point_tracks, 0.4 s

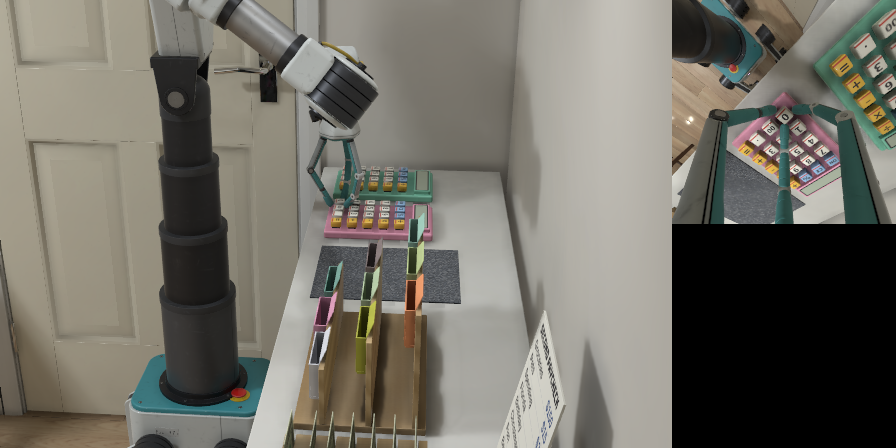R 9 -50 2093, 1 91 41, 98 -8 17, 27, tips 0 -20 199, 18 11 200, -16 10 199. Base. Camera 853, 0 -91 -41
0: (338.7, 145.9, 2.044)
1: (328.1, 200.4, 2.089)
2: (350.0, 198.6, 2.097)
3: (0.000, -0.020, 0.199)
4: (0.018, 0.011, 0.200)
5: (-0.016, 0.010, 0.199)
base: (0.000, 0.000, 0.000)

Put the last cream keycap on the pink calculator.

0: (336.9, 137.9, 2.042)
1: (325.7, 192.6, 2.087)
2: (348.8, 190.8, 2.095)
3: (0.000, -0.019, 0.199)
4: (0.017, 0.010, 0.200)
5: (-0.019, 0.012, 0.200)
